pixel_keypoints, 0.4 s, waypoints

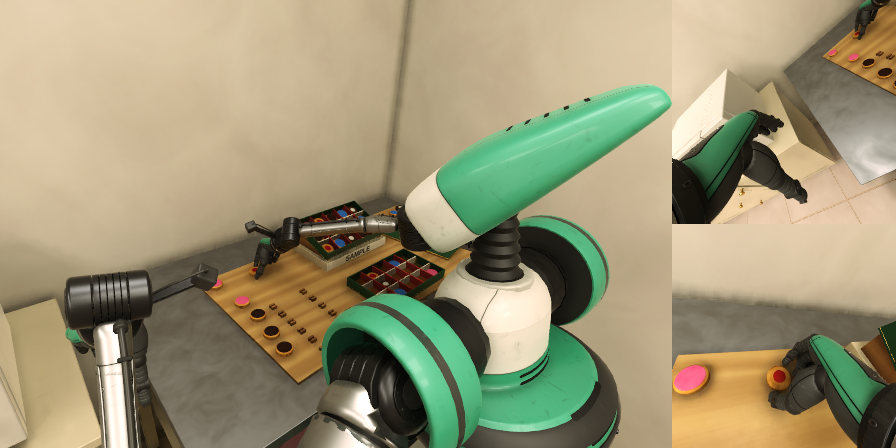R -238 135 1174, -42 85 33, -24 -45 86, 30, tips 15 16 124, 15 78 125, 7 43 74, -9 40 66, -22 39 60. L -286 202 544, -6 89 45, 65 38 -66, 96, tips 15 12 123, 21 -106 124, 4 -106 125, -13 -107 122, -28 -104 102. Base. Camera 689, 6 -89 -45

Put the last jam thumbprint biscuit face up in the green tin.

R435517501421572504420561498t500505500i500495500m500500500r500501499l500500500 L279611501309756501284678501 B500500500
